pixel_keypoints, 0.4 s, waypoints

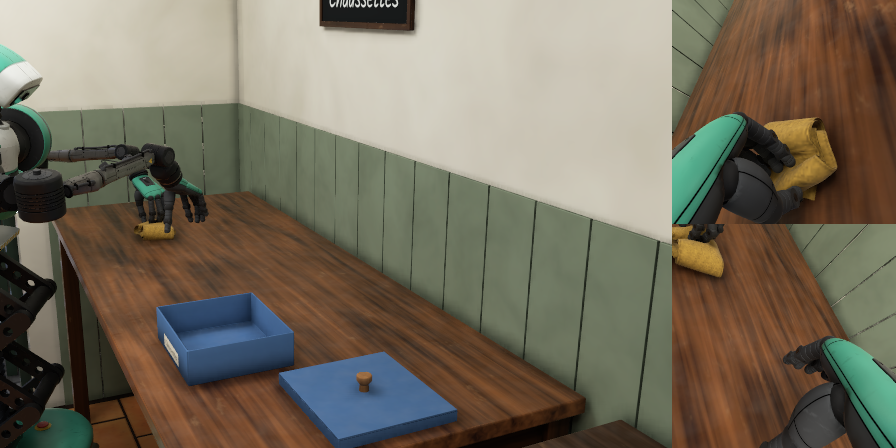R -399 -3 1984, -1 96 26, 38 -24 89, 96, tips 16 -12 123, 21 103 125, 4 106 126, -13 107 121, -28 101 104. L -568 -9 2338, -1 96 27, -79 -18 59, 22, tips 15 -27 124, 21 -63 127, 4 -65 126, -13 -65 122, -28 -67 110. Base. Camera 661, 1 -96 -27

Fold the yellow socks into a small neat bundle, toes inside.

R335421542324494543349479541t500500500i500503499m500500500r500500500l499503498 L311437500308491501319496499t500504500i500492499m500495499r500494500l501494499 B500500500
